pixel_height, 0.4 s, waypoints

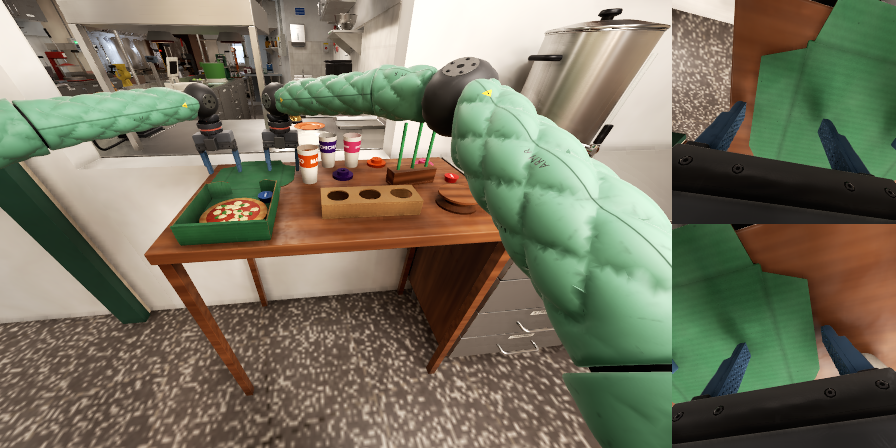R -183 309 751, -4 100 -1, 99 4 10, 85. L -380 310 731, 4 100 0, 99 -4 10, 86. Base. Head 2 36. Camera 335, 0 60 80, 100 0 0

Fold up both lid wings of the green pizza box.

R282170011 L226172011500500500500 B500500500
